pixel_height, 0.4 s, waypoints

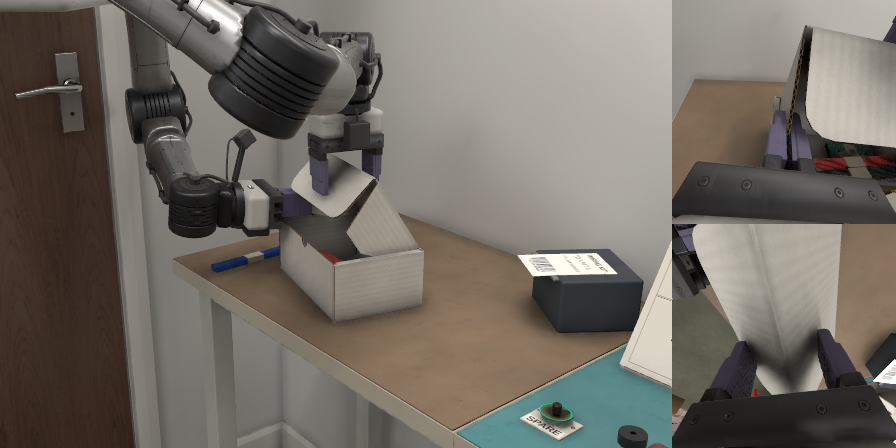R 14 311 1094, 0 100 0, 92 0 40, 67. L -51 370 1186, 92 7 38, 38 1 -92, 2. Base. Camera 480, 0 32 95, 100 0 0

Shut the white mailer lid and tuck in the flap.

R345182166500500500499 L302201110499500500511 B500500500
